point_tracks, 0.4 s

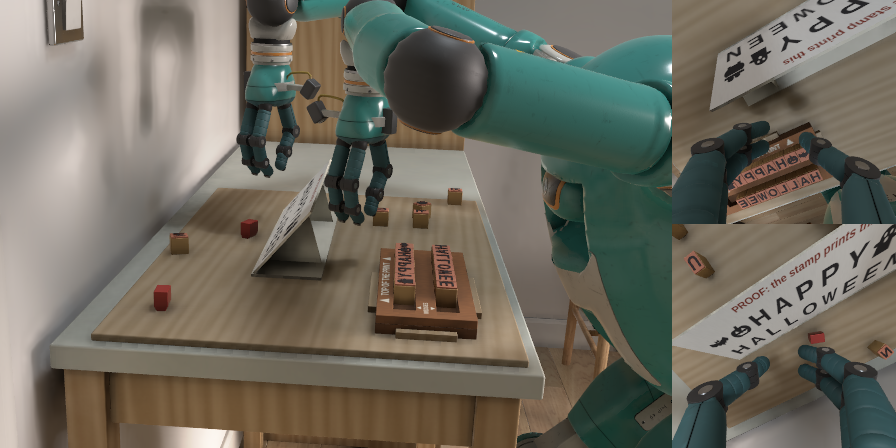R -97 -91 1285, -2 96 27, -53 22 -82, 30, tips 0 -24 145, 12 23 146, -12 23 146. L 32 -21 1111, -5 96 27, 55 -20 81, 31, tips 0 25 146, 12 -23 147, -12 -23 146. Base. Camera 382, 3 -96 -28
0: (270.5, 80.8, 1.252)
1: (280.0, 159.3, 1.305)
2: (260.1, 164.7, 1.264)
3: (0.000, -0.024, 0.145)
4: (0.012, 0.023, 0.146)
5: (-0.012, 0.023, 0.146)
10: (364.9, 114.0, 1.079)
11: (370.1, 203.1, 1.132)
12: (349.1, 210.5, 1.090)
13: (0.000, 0.025, 0.146)
14: (0.012, -0.023, 0.147)
15: (-0.012, -0.023, 0.146)
base: (0.000, 0.000, 0.000)

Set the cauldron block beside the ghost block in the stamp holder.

0: (239.8, 86.2, 1.333)
1: (253.7, 160.8, 1.380)
2: (225.5, 163.8, 1.353)
10: (389.1, 108.0, 1.173)
11: (395.7, 191.0, 1.224)
12: (371.9, 196.3, 1.188)
15: (-0.012, -0.024, 0.146)
